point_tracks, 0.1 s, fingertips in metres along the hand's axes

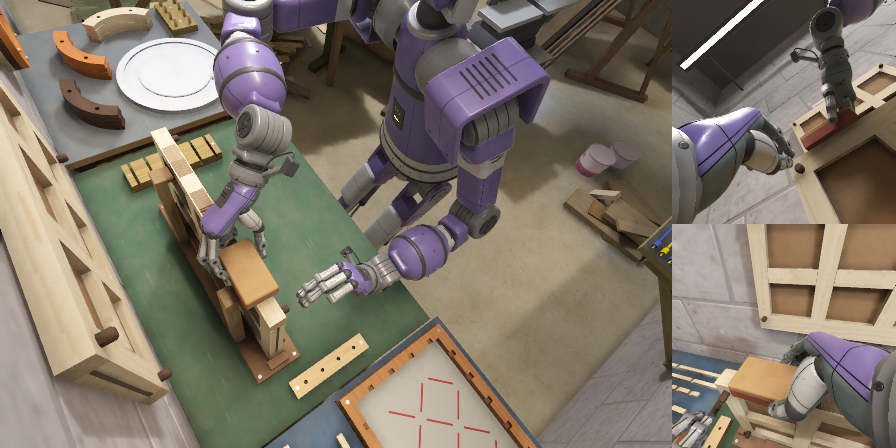R -160 64 646, 16 83 54, -83 41 -38, 55, tips 15 13 124, 24 83 125, 7 83 125, -10 43 56. L -53 133 672, -81 45 -38, -14 48 86, 0, tips 16 -44 124, 24 -54 125, 6 -50 125, -10 -41 60. Base. Camera 927, 15 -50 -85
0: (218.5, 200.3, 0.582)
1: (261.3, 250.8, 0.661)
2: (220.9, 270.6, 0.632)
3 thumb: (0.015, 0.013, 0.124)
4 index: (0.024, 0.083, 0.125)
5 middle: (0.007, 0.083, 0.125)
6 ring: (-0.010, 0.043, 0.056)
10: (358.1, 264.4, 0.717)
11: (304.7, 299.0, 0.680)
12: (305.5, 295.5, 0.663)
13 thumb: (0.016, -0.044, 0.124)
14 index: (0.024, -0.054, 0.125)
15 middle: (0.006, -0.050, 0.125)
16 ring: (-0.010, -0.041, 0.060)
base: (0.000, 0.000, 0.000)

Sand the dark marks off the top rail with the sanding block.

0: (201.8, 176.3, 0.605)
1: (241.5, 229.4, 0.681)
2: (209.6, 243.9, 0.658)
3 thumb: (0.018, 0.060, 0.107)
4 index: (0.022, 0.057, 0.120)
5 middle: (0.005, 0.058, 0.118)
10: (357.6, 264.0, 0.717)
11: (304.2, 298.6, 0.681)
12: (305.0, 295.0, 0.663)
13 thumb: (0.016, -0.047, 0.122)
14 index: (0.023, -0.052, 0.125)
15 middle: (0.006, -0.048, 0.124)
